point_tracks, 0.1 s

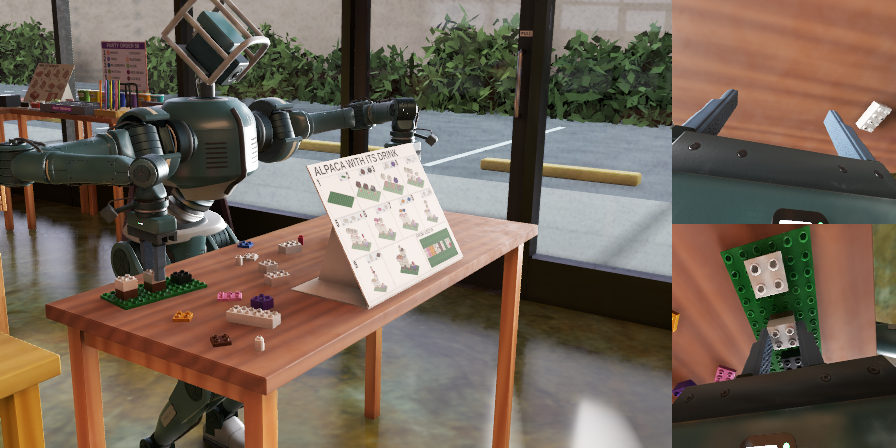R -369 98 1491, -1 97 24, -72 -17 67, 30. L 180 -106 2029, -1 97 24, -64 18 -75, 110. Base. Camera 503, 1 -97 -24
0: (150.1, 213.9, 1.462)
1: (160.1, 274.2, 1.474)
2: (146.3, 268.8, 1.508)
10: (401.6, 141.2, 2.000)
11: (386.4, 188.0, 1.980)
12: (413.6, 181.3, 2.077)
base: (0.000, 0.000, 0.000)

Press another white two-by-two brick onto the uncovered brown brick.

0: (150.1, 214.5, 1.461)
1: (162.2, 275.6, 1.469)
2: (144.3, 268.4, 1.513)
10: (401.7, 141.0, 1.999)
11: (386.5, 187.8, 1.979)
12: (413.7, 181.1, 2.076)
